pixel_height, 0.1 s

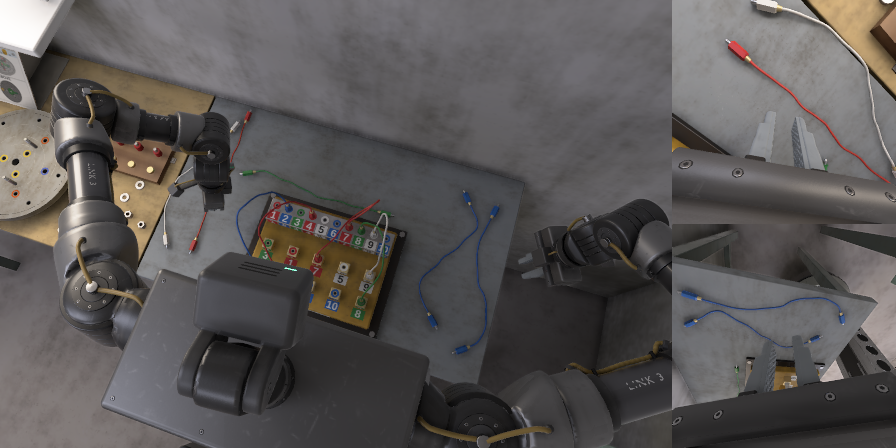R 368 1040 225, -30 95 -3, 12 0 -99, 21. L -364 1154 429, -27 96 -4, -17 0 98, 21. Base. Camera 1238, -4 95 30, 100 4 0

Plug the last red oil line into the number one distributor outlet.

R526267198 L208203083497483510500 B500500500
